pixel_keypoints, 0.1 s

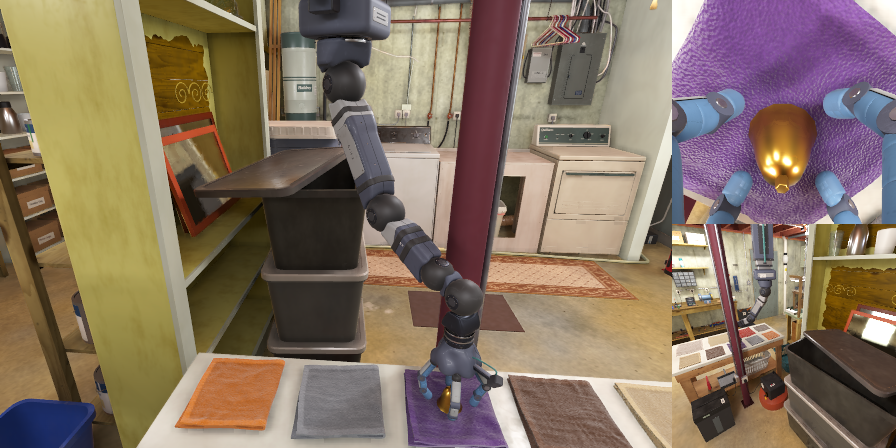R 252 379 819, 1 94 35, -98 -7 21, 78, tips 0 -47 147, 47 0 147, 0 47 147, -47 0 147. Base. Camera 677, 0 -94 -35

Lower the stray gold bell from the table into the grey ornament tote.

R619689500634760501592750499t500505500i495500500m500495500r505500500 B500500500
